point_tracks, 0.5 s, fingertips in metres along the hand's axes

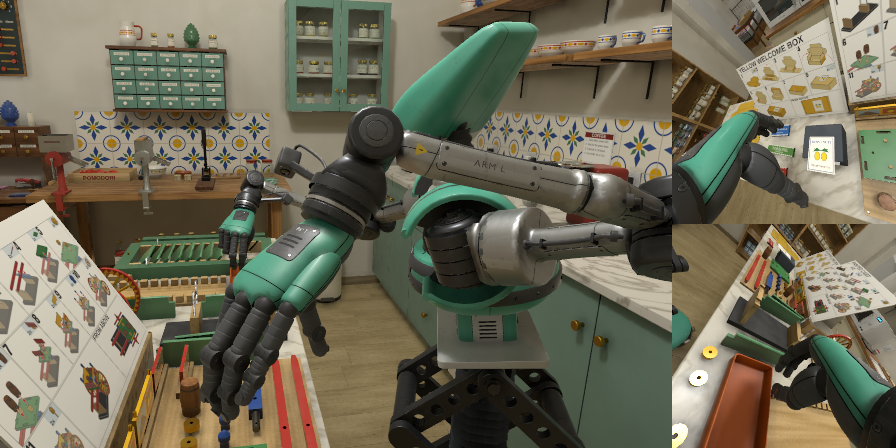R -241 100 1201, -13 98 14, -7 13 -99, 15, tips 15 32 124, 24 62 125, 6 62 125, -10 40 66, -22 39 59. L -58 129 434, -3 97 26, 72 -16 68, 96, tips 15 12 123, 21 -106 124, 4 -106 125, -13 -107 122, -28 -104 102. Base. Camera 1366, 2 -97 -25
0: (243.8, 215.6, 1.185)
1: (240.7, 261.3, 1.219)
2: (236.9, 264.3, 1.184)
3 thumb: (0.015, 0.032, 0.124)
4 index: (0.024, 0.062, 0.125)
5 middle: (0.006, 0.062, 0.125)
6 ring: (-0.010, 0.040, 0.066)
7 little: (-0.022, 0.039, 0.059)
10: (269.5, 238.3, 0.403)
11: (318.2, 344.2, 0.473)
12: (213.4, 390.8, 0.395)
13 thumb: (0.015, 0.012, 0.123)
14 index: (0.021, -0.106, 0.124)
15 middle: (0.004, -0.106, 0.125)
16 ring: (-0.013, -0.107, 0.122)
17 little: (-0.028, -0.104, 0.102)
base: (0.000, 0.000, 0.000)

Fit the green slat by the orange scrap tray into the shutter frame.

0: (236.9, 229.4, 1.105)
1: (238.4, 276.0, 1.151)
2: (238.6, 281.2, 1.117)
4 index: (0.024, 0.061, 0.126)
6 ring: (-0.010, 0.040, 0.065)
10: (269.4, 238.5, 0.403)
11: (318.1, 344.3, 0.473)
12: (213.2, 391.0, 0.395)
